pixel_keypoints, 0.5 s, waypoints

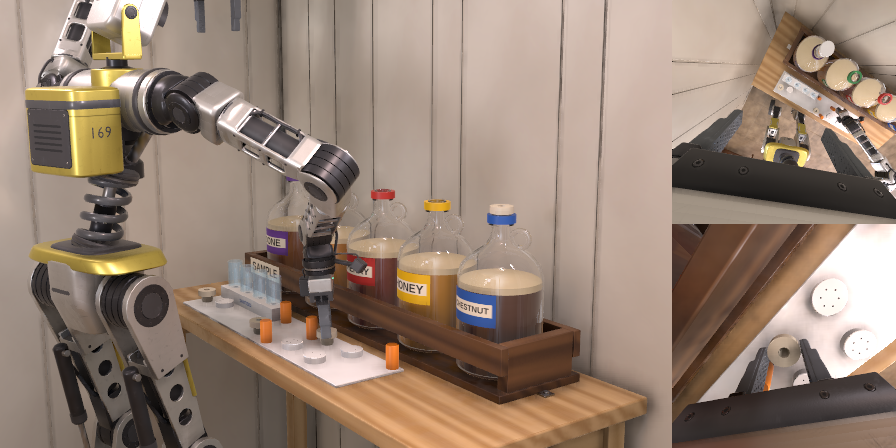R -20 218 1846, 10 98 18, -2 18 -98, 44. L -281 -470 2113, 1 98 18, 77 11 -63, 110. Base. Camera 589, -1 -98 -18

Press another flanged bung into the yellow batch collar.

R483560497489638494488649500 L380135500 B499500500
